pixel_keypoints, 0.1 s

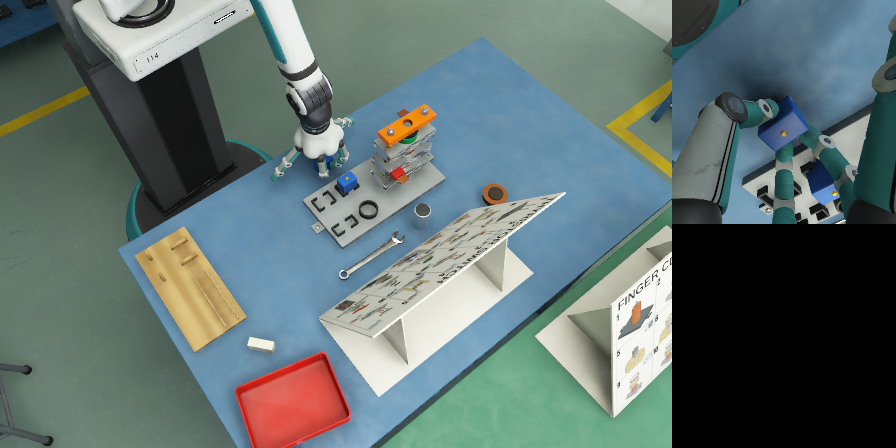R -27 -144 1222, 9 42 90, 63 68 -38, 27, tips 0 -22 148, 112 -37 130, 12 17 147, -12 17 147, -113 -37 129. Base. Camera 1025, 0 -49 -87

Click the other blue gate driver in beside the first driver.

R481361500483400498492411503t500522487i496501504m488483489r510485490l505502505 B500500500
